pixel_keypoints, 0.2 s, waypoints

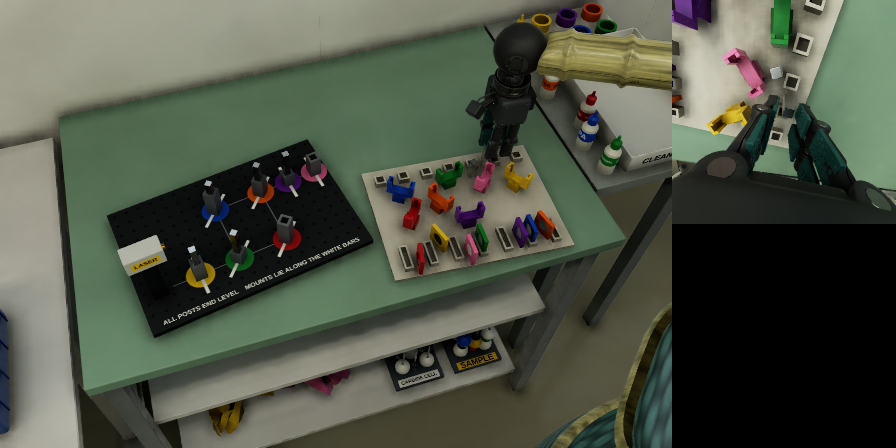R 311 -158 1314, 2 58 81, -19 -80 57, 24. Camera 1849, -1 -58 -81

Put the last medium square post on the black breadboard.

R669312502661391502654367502
